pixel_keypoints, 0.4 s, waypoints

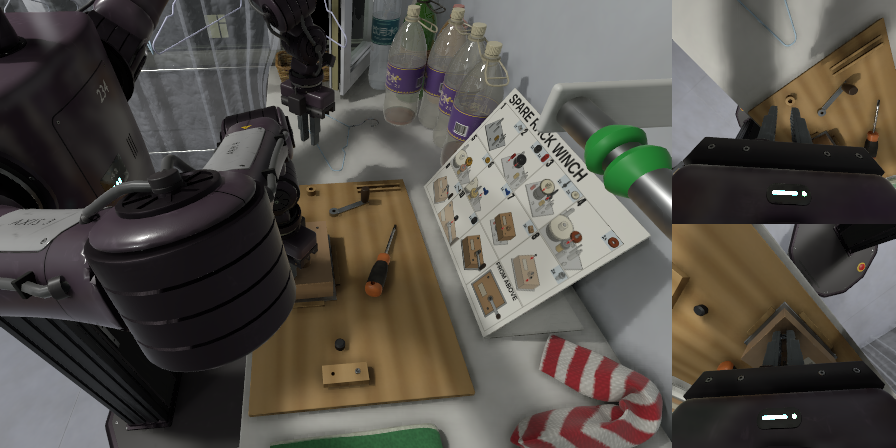R -89 87 672, -1 69 72, -83 -41 38, 7. L -60 -199 845, 0 69 72, 82 42 -40, 19. Base. Camera 626, 0 -69 -72

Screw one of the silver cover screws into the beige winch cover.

R444502499456582488445558509 L470294499480373500467365500 B500500500
